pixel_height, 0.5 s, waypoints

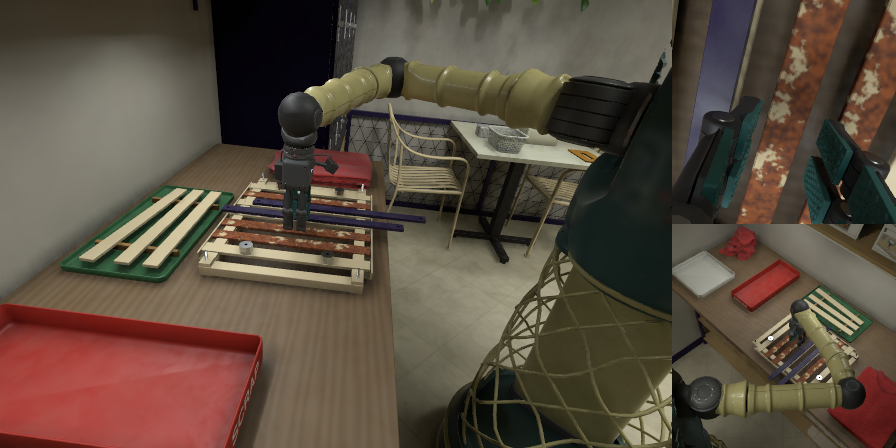R -58 392 719, 0 100 0, -9 0 -100, 43. Base. Camera 457, 4 49 87, 100 -8 0

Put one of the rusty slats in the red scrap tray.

R295224044500500499498 B500500500
